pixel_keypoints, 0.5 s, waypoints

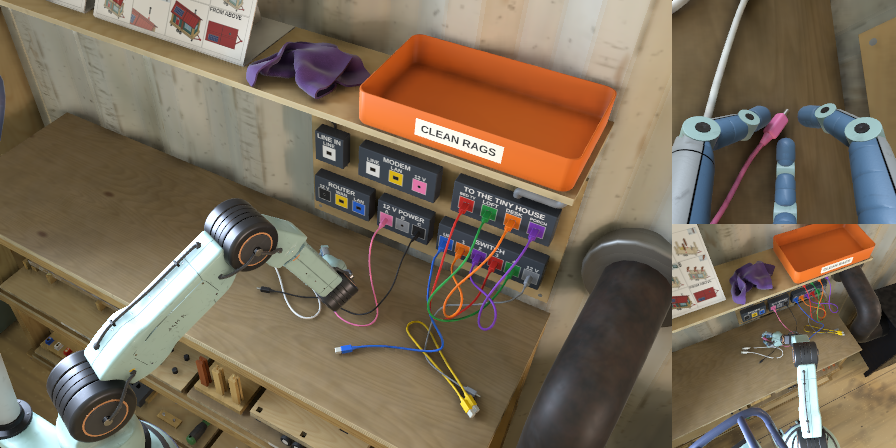R -32 106 1721, -13 -14 98, 85 -53 4, 28, tips 0 -22 147, 19 11 147, -18 12 146. Base. Camera 1298, 0 -72 -70

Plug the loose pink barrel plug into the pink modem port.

R491578501481566501489559501t500513496i485491494m513490495 B500500500
